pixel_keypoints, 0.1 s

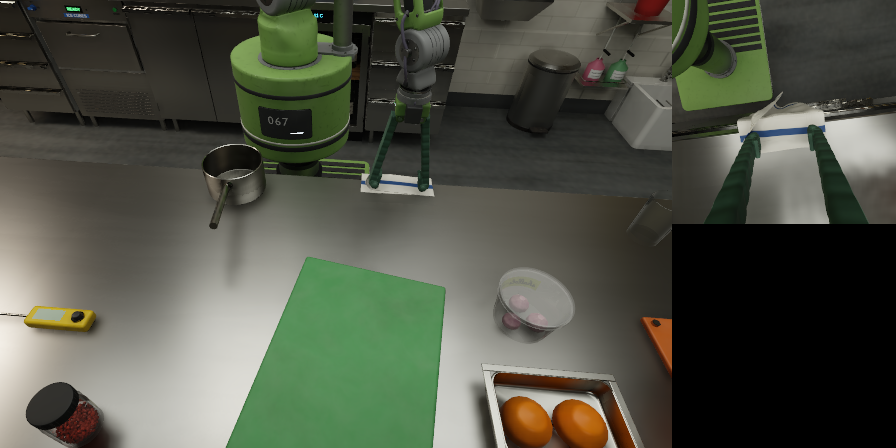R 155 -107 938, -2 70 71, 100 7 -4, 95. Camera 611, 2 -70 -71

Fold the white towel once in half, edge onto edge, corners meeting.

R568375505532433505587440505
